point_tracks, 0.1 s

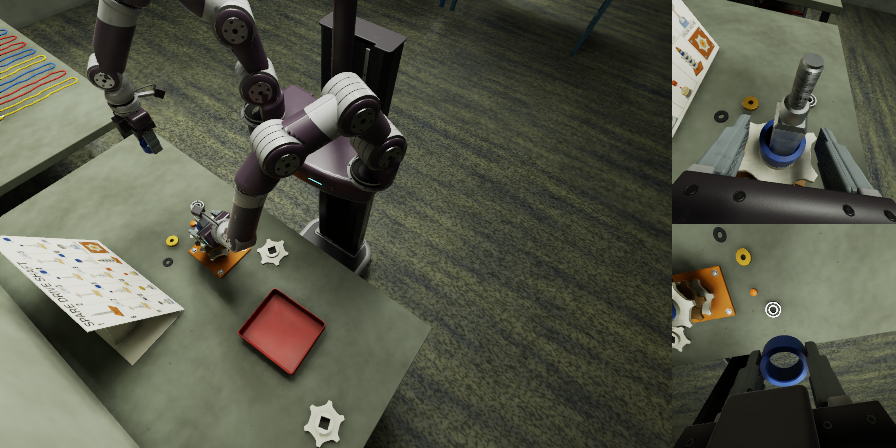R -536 -231 918, -4 52 85, -80 -52 29, 47. L -388 1 940, -68 -14 72, 59 -67 44, 72. Base. Camera 1001, 4 -52 -85
0: (127.7, 108.2, 0.816)
1: (156.6, 148.1, 0.909)
2: (141.9, 137.6, 0.928)
10: (221.1, 229.5, 0.854)
11: (215.5, 213.0, 0.960)
12: (191.4, 233.9, 0.920)
base: (0.000, 0.000, 0.000)

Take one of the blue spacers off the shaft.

0: (127.7, 108.3, 0.816)
1: (155.5, 147.3, 0.910)
2: (143.0, 138.4, 0.926)
10: (221.1, 229.9, 0.859)
11: (215.4, 213.5, 0.965)
12: (191.5, 234.3, 0.925)
